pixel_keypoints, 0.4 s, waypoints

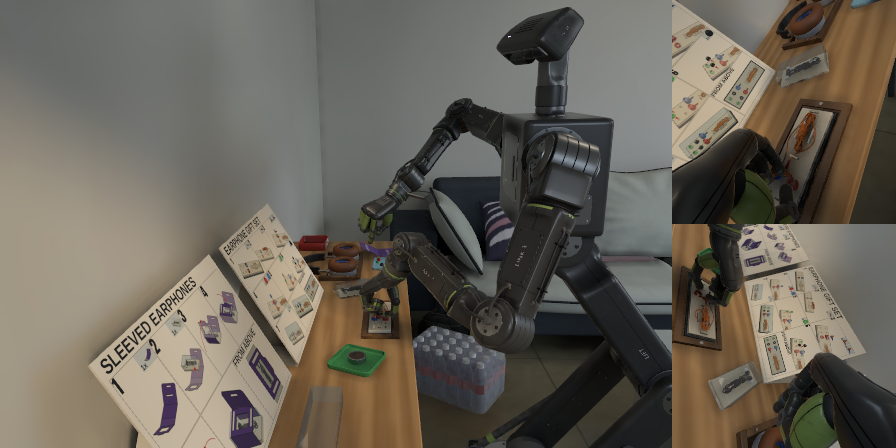R 102 47 1525, -30 91 30, -70 0 -71, 0, tips 21 44 80, 17 47 124, 6 44 75, -10 41 66, -22 39 60. L 116 233 1282, 9 98 20, 76 6 -65, 4, tips 18 -34 107, 18 -61 108, 7 -44 75, -10 -40 66, -22 -39 59. Base. Camera 567, -3 -97 -25

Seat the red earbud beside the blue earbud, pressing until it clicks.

R547466500t500500500i500502501m500500500r500499500l499500501 L545568503553638501544635505t500500499i500500501m500500500r500499499l500500499 B500500500
